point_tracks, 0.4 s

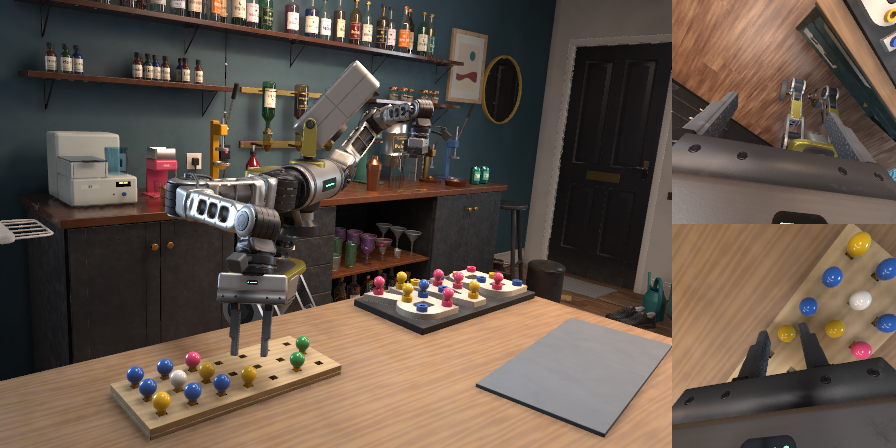R -141 204 911, -4 98 -18, -100 -5 -4, 37. L 254 -153 1777, -6 98 20, -31 17 -93, 110. Base. Camera 473, 6 -98 -20
0: (253.3, 274.5, 0.933)
1: (265.9, 348.4, 0.912)
2: (231.0, 347.1, 0.910)
10: (417.9, 137.0, 1.753)
11: (410.9, 176.9, 1.717)
12: (418.2, 173.1, 1.838)
base: (0.000, 0.000, 0.000)

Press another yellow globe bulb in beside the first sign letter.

0: (253.1, 280.5, 0.935)
1: (265.7, 354.4, 0.914)
2: (230.8, 353.1, 0.912)
10: (418.0, 137.0, 1.753)
11: (410.9, 176.9, 1.717)
12: (418.2, 173.2, 1.838)
